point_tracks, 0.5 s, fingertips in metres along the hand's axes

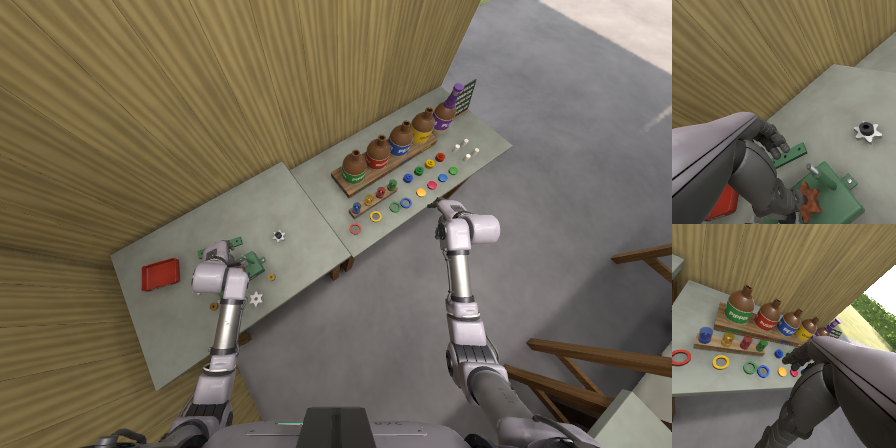R 350 -12 793, 0 36 93, 0 -93 36, 96, tips 15 -12 123, 26 105 124, 5 106 125, -16 106 122, -40 102 103. L -365 117 795, 0 36 93, 50 81 -31, 51, tips 15 -14 125, 23 -80 125, 5 -80 125, -14 -80 122, -35 -81 110. Base. Camera 953, 0 -36 -93
0: (450.4, 204.6, 0.681)
1: (436.8, 235.1, 0.772)
2: (431.4, 204.7, 0.814)
3 thumb: (0.015, -0.012, 0.123)
4 index: (0.026, 0.105, 0.124)
5 middle: (0.005, 0.106, 0.125)
6 ring: (-0.016, 0.106, 0.122)
7 little: (-0.040, 0.102, 0.103)
10: (215.1, 247.5, 0.683)
11: (235.7, 264.8, 0.784)
12: (228.5, 247.6, 0.806)
13 thumb: (0.015, -0.014, 0.125)
14 index: (0.023, -0.080, 0.125)
15 middle: (0.005, -0.080, 0.125)
16 ring: (-0.014, -0.080, 0.122)
17 little: (-0.035, -0.081, 0.110)
base: (0.000, 0.000, 0.000)

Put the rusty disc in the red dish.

0: (450.5, 204.5, 0.681)
1: (436.9, 235.0, 0.772)
2: (431.6, 204.6, 0.814)
10: (220.7, 259.1, 0.751)
11: (239.7, 273.5, 0.852)
12: (231.6, 258.2, 0.873)
16 ring: (-0.014, -0.081, 0.122)
